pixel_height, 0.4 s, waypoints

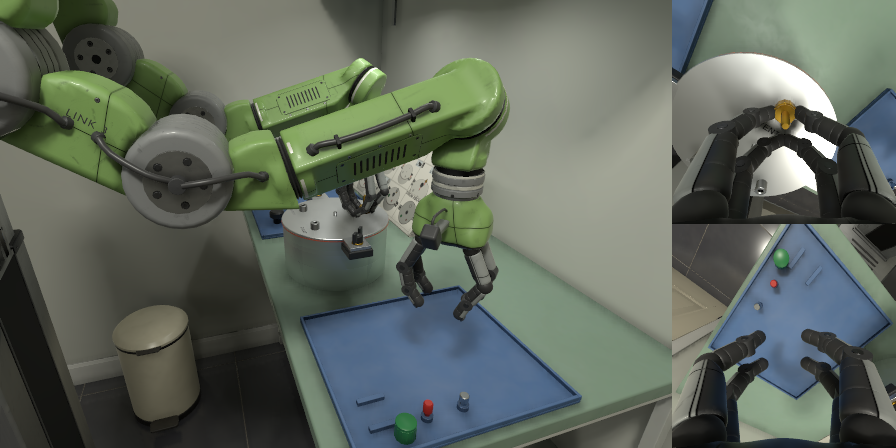R 142 316 467, 0 100 1, -86 -1 51, 39, tips 18 -28 147, 18 27 147, -18 28 146, -18 -28 146. L 50 329 819, 0 100 0, 81 0 -59, 16, tips 19 17 145, 18 -15 146, -18 -4 145, -18 5 145. Base. Camera 465, 0 41 91, 100 1 0

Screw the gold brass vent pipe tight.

R442296148500500500501t500500500i500500500m500500500r500500500 L357206136501542500485t499471484i500543471m500539469r500462470 B500500500
